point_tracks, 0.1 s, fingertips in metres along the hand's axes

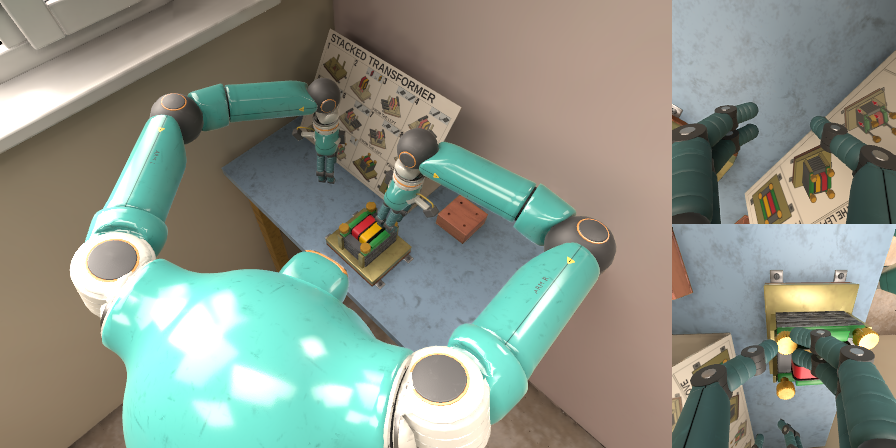R 131 -8 948, -6 53 84, -70 58 -41, 11, tips 0 -14 145, 12 14 147, -12 15 146. L -14 -143 1091, 5 54 84, 20 -83 52, 49, tips 0 34 146, 12 -32 147, -12 -32 147. Base. Camera 916, -6 -54 -84
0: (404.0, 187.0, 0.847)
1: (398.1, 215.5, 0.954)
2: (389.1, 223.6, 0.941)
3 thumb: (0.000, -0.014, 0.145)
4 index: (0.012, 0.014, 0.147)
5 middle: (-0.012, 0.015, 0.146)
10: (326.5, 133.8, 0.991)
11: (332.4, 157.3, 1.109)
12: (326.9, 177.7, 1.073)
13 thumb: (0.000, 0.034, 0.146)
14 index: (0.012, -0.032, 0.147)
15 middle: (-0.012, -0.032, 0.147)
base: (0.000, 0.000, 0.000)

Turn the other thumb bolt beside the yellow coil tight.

0: (403.2, 187.8, 0.848)
1: (397.4, 219.5, 0.951)
2: (389.0, 221.3, 0.947)
3 thumb: (0.000, -0.011, 0.144)
4 index: (0.012, 0.010, 0.146)
5 middle: (-0.012, 0.012, 0.145)
10: (326.5, 133.6, 0.991)
11: (332.4, 157.1, 1.109)
12: (326.9, 177.5, 1.073)
14 index: (0.012, -0.032, 0.146)
15 middle: (-0.012, -0.033, 0.147)
